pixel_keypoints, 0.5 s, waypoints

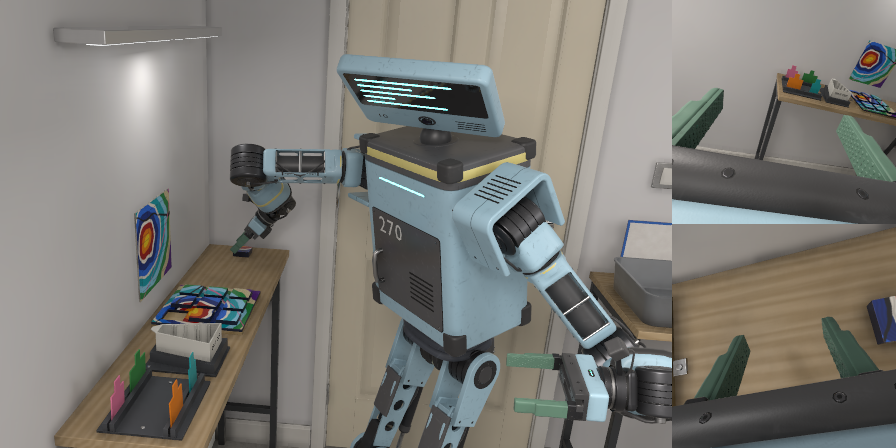R -313 65 1961, -69 66 28, 8 -32 95, 71. L 286 247 965, -99 -3 16, 16 -35 92, 110. Base. Camera 782, 5 -95 -31

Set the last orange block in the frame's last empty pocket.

R435484568409525569415513566 L760741500 B500500500
